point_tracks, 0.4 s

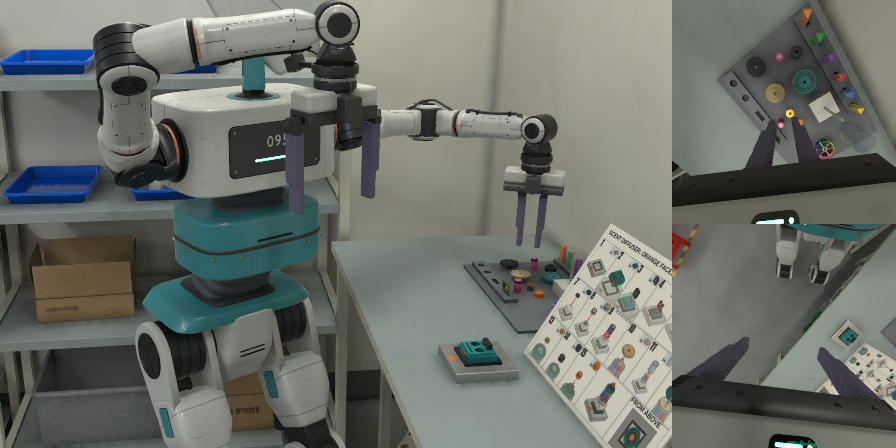R -4 -41 1228, -1 95 32, 78 -19 60, 128. L 440 38 1837, -2 95 30, 95 11 -30, 29. Base. Camera 1514, 1 -95 -31
0: (333.5, 118.1, 1.190)
1: (293.1, 204.3, 1.184)
2: (369.1, 188.2, 1.272)
10: (532.5, 189.1, 1.801)
11: (538.6, 241.1, 1.830)
12: (516.7, 238.5, 1.845)
base: (0.000, 0.000, 0.000)

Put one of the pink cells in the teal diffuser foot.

0: (333.7, 118.4, 1.190)
1: (293.2, 204.5, 1.184)
2: (369.2, 188.5, 1.272)
10: (540.2, 182.4, 1.900)
11: (545.8, 232.0, 1.927)
12: (525.4, 229.0, 1.947)
